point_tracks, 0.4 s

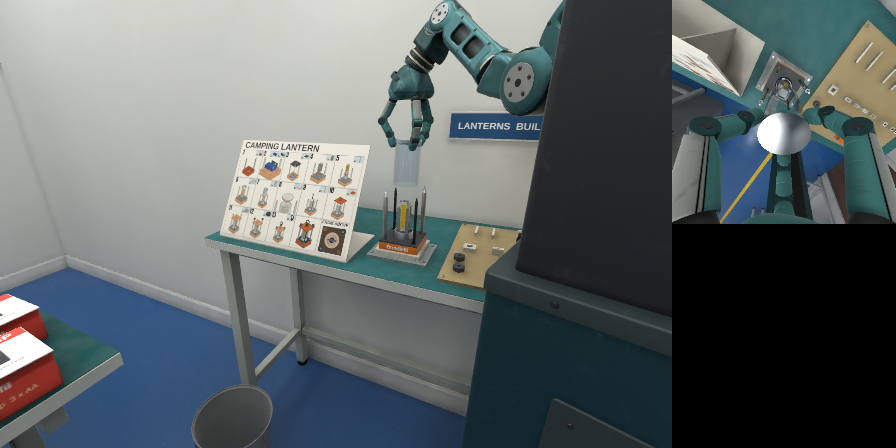R 167 -189 765, 3 93 36, 89 14 -43, 54, tips 0 -36 152, 30 17 152, -31 18 152. Base. Camera 370, -2 -94 -35
0: (410.3, 84.7, 0.723)
1: (391.9, 140.5, 0.781)
2: (423.6, 141.5, 0.749)
3: (0.000, -0.036, 0.152)
4: (0.030, 0.017, 0.152)
5: (-0.031, 0.018, 0.152)
base: (0.000, 0.000, 0.000)

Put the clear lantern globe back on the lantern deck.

0: (410.1, 88.9, 0.726)
1: (394.8, 144.2, 0.781)
2: (420.1, 145.2, 0.756)
3: (0.000, -0.028, 0.149)
4: (0.020, 0.010, 0.148)
5: (-0.021, 0.010, 0.148)
